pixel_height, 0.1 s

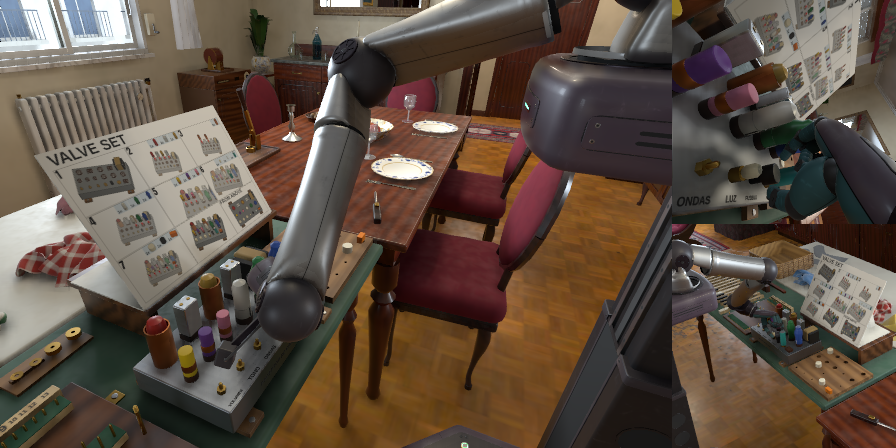R -90 448 527, 21 81 54, -65 -30 70, 21, tips 14 22 124, 15 72 125, 6 43 73, -10 40 63, -21 39 59. Base. Camera 558, 1 49 87, 100 -2 0

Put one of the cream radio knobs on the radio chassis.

R283269161498499501501t499499500i500500500m500500501r500500502l500500501 B500500500
